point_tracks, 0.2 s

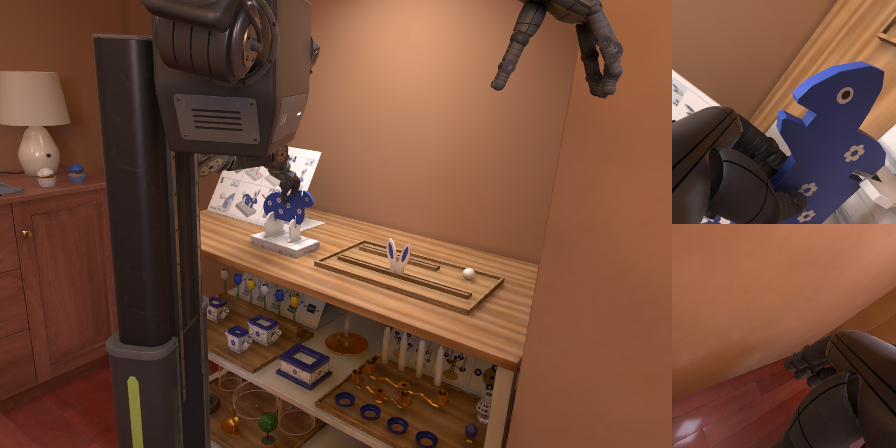R 220 -145 516, -5 95 29, 99 8 -10, 81, tips 13 -10 103, 18 89 104, 3 90 105, -11 90 102, -24 88 86. L -146 -67 1516, -20 88 44, -56 27 -79, 3, tips 12 -29 104, 19 -45 106, 5 -45 105, -9 -36 47, -19 -35 43. Base. Camera 532, 5 -96 -29
0: (569.8, -47.1, 0.480)
1: (498.1, 79.7, 0.521)
2: (599.0, 85.0, 0.510)
3: (0.013, -0.010, 0.103)
4: (0.018, 0.089, 0.104)
5: (0.003, 0.090, 0.105)
6: (-0.011, 0.090, 0.102)
7: (-0.024, 0.088, 0.086)
10: (293.2, 164.1, 1.463)
11: (284.4, 201.7, 1.507)
12: (289.1, 199.9, 1.525)
13: (0.012, -0.029, 0.104)
14: (0.019, -0.045, 0.106)
15: (0.005, -0.045, 0.105)
16: (-0.009, -0.036, 0.047)
17: (-0.019, -0.035, 0.043)
base: (0.000, 0.000, 0.000)

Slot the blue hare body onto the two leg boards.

0: (569.9, -47.1, 0.480)
1: (498.1, 79.7, 0.521)
2: (598.9, 85.1, 0.510)
10: (293.2, 166.6, 1.465)
11: (284.7, 203.9, 1.510)
12: (288.9, 202.4, 1.526)
13: (0.016, -0.047, 0.098)
14: (0.017, -0.034, 0.101)
15: (0.004, -0.038, 0.101)
17: (-0.018, -0.035, 0.043)
